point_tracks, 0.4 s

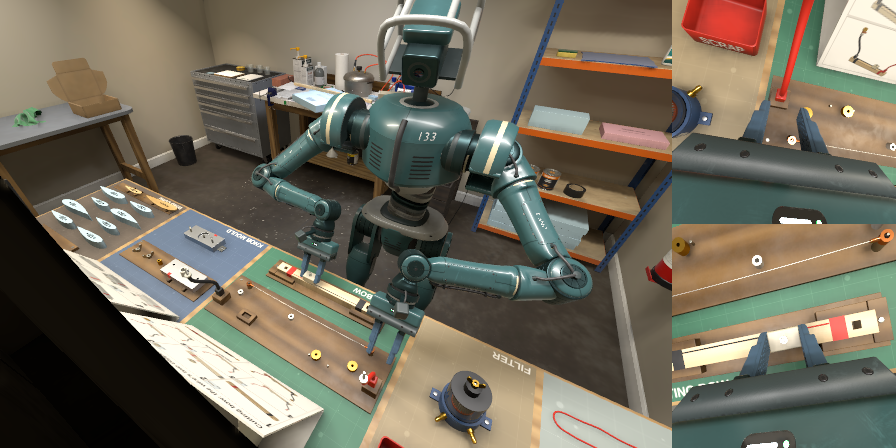R -77 156 919, -26 94 22, -86 -33 40, 39. L 99 284 674, -31 94 12, -86 -34 39, 38. Base. Camera 740, 1 -79 -62
0: (319.2, 237.8, 0.893)
1: (317.6, 278.8, 0.907)
2: (301.5, 271.1, 0.930)
10: (398.3, 301.8, 0.660)
11: (368.1, 344.8, 0.686)
12: (391.9, 357.9, 0.663)
base: (0.000, 0.000, 0.000)

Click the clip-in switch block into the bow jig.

0: (319.3, 237.8, 0.894)
1: (312.4, 276.2, 0.916)
2: (306.9, 273.6, 0.924)
10: (398.4, 301.5, 0.660)
11: (368.2, 344.5, 0.685)
12: (392.0, 357.6, 0.663)
